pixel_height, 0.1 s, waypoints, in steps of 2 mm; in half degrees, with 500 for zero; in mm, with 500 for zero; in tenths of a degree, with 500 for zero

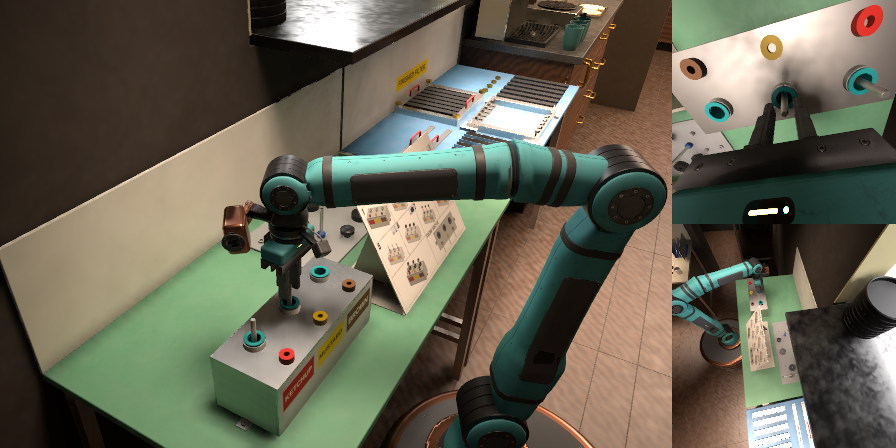R -70 688 835, 0 100 0, -49 0 -87, 26. Base. Camera 1666, 2 54 84, 100 -3 0

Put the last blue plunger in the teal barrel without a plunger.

R288283493500499500500 B500500500
